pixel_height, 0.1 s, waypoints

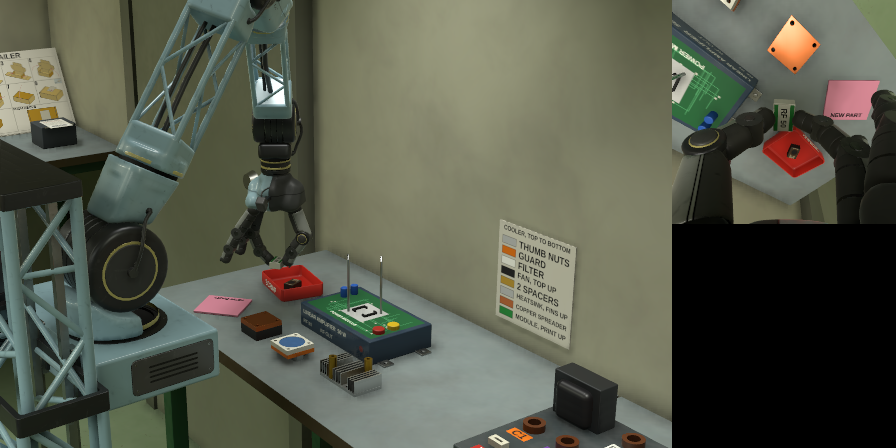R -121 754 2060, 0 100 0, -95 0 31, 18, tips 0 -22 175, 30 101 174, 0 19 177, -30 95 176. Camera 896, 0 32 95, 100 0 0

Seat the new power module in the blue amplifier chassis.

R301247165500570500486t500515494i500500500m500476490r500500500
